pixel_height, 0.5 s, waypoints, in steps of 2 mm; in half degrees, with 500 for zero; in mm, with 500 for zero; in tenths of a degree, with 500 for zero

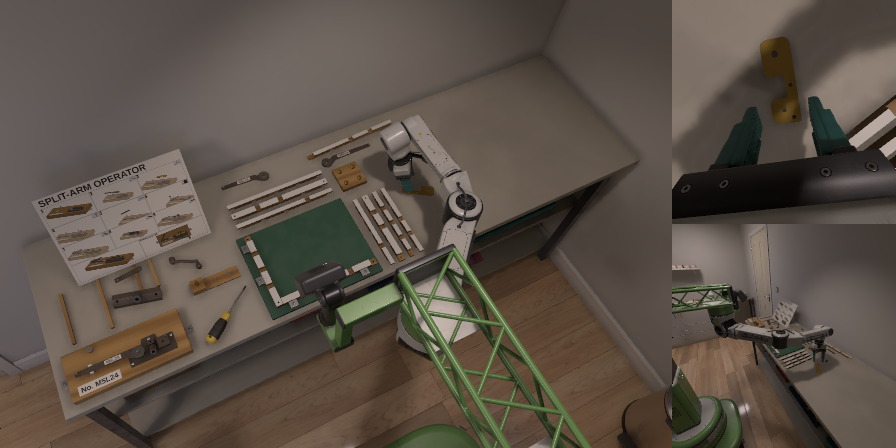R 299 1562 1083, 34 94 -4, -11 0 -99, 52. Base. Camera 2460, 3 86 50, 100 -4 0

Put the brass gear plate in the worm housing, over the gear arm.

R408185433500500500500 B500500500
